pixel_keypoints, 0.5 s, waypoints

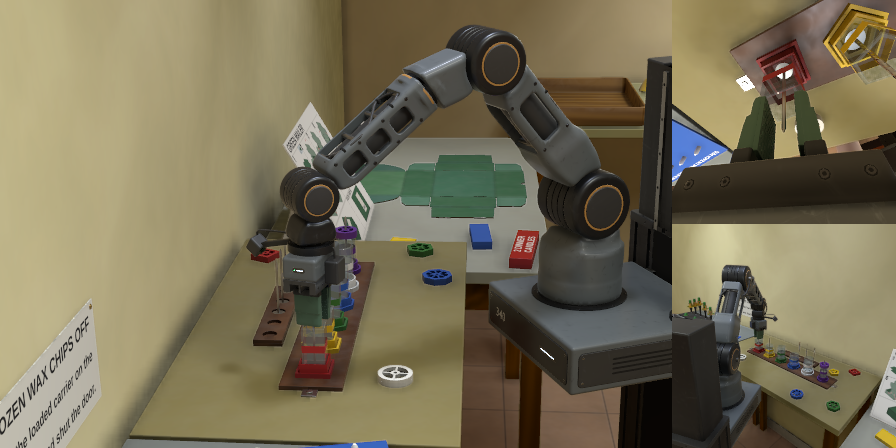R -34 135 1690, 2 95 31, 37 -30 88, 22. Base. Camera 758, -3 -95 -31

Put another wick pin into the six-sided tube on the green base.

R471482501
